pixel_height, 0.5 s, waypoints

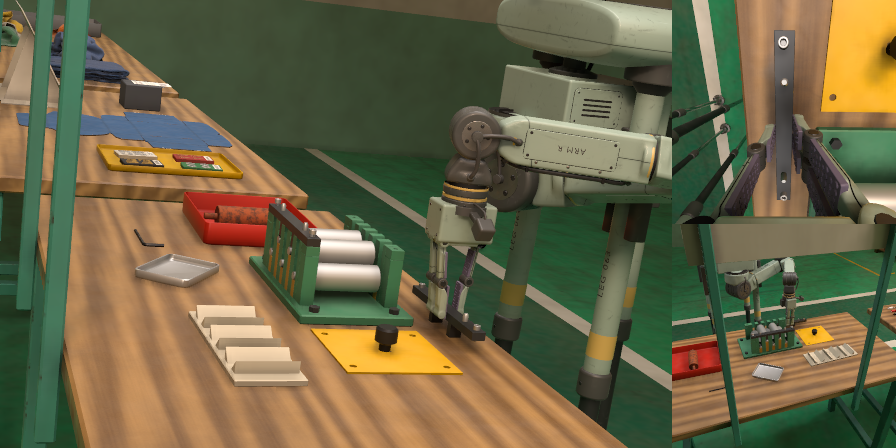R 217 434 1534, 0 100 0, -95 0 -32, 20. Base. Camera 474, 3 22 98, 99 -13 0

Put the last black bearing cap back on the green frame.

R459212170500500500480 B500500500
